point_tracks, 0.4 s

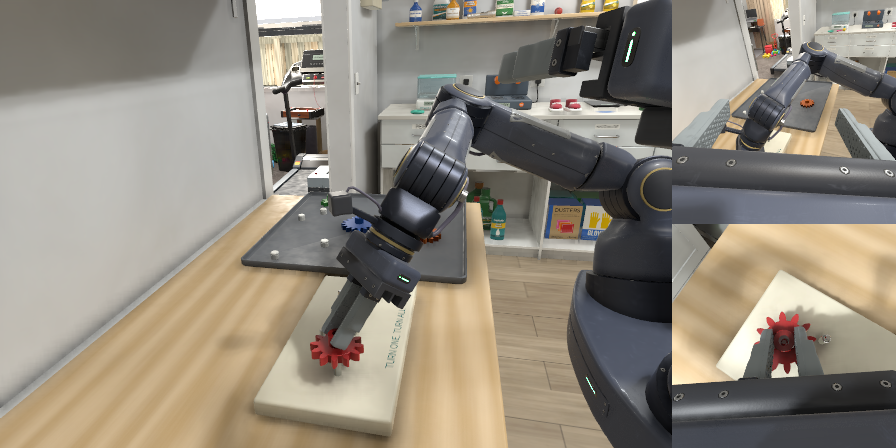R 2 135 572, -50 86 10, -38 -32 87, 21. L 189 -108 344, -15 -23 96, 98 10 18, 110. Camera 424, -4 -93 -36
0: (385.3, 249.3, 0.561)
1: (342.7, 339.8, 0.555)
2: (330.3, 322.6, 0.590)
10: (747.9, 61.6, 0.229)
11: (659.0, 92.9, 0.356)
12: (506.9, 65.7, 0.333)

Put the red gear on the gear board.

0: (385.2, 255.3, 0.563)
1: (339.5, 340.8, 0.566)
2: (333.4, 332.3, 0.583)
10: (747.7, 61.6, 0.228)
11: (659.2, 93.0, 0.355)
12: (506.7, 65.9, 0.333)
